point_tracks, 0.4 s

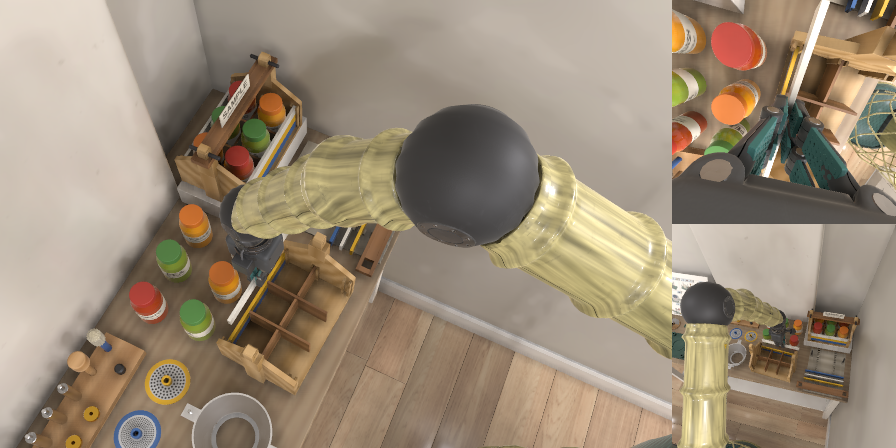R -137 83 1147, -3 43 90, 88 44 -18, 5. Camera 2003, 4 -43 -90
0: (254.3, 242.0, 1.039)
1: (253.9, 265.5, 1.150)
2: (265.8, 271.7, 1.145)

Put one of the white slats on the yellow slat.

0: (247.3, 257.6, 1.053)
1: (248.6, 280.2, 1.162)
2: (257.9, 285.2, 1.159)
